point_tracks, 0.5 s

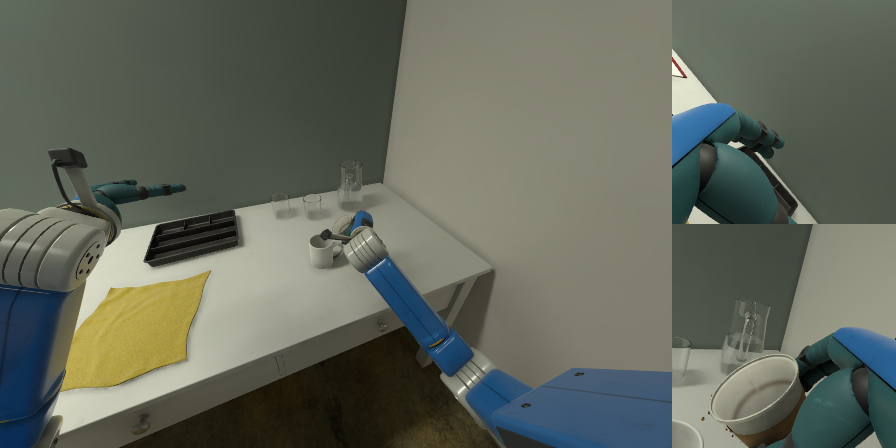R 43 22 678, -29 29 91, 48 -78 40, 55, tips 15 10 124, 21 80 125, 4 79 125. L -341 -68 418, 27 -38 88, 96 7 -27, 96, tips 15 12 123, 21 -106 124, 4 -106 125. Base. Head -12 35. Camera 1313, 0 -82 -58
0: (365.7, 217.7, 0.568)
1: (343.6, 240.2, 0.663)
2: (354.8, 220.6, 0.693)
3: (0.015, 0.010, 0.124)
4: (0.021, 0.080, 0.125)
5: (0.004, 0.079, 0.125)
10: (66.5, 206.8, 0.312)
11: (176.1, 187.3, 0.403)
12: (129.9, 185.5, 0.434)
13: (0.015, 0.012, 0.123)
14: (0.021, -0.106, 0.124)
15: (0.004, -0.106, 0.125)
base: (0.000, 0.000, 0.000)
head: (-0.208, 0.612)

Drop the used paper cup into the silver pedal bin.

0: (403.0, 225.3, 0.519)
1: (364.3, 243.9, 0.599)
2: (375.8, 231.5, 0.634)
3: (0.016, 0.018, 0.124)
4: (0.021, 0.075, 0.126)
5: (0.004, 0.076, 0.125)
10: (66.4, 206.9, 0.312)
11: (176.1, 187.3, 0.402)
12: (129.8, 185.5, 0.433)
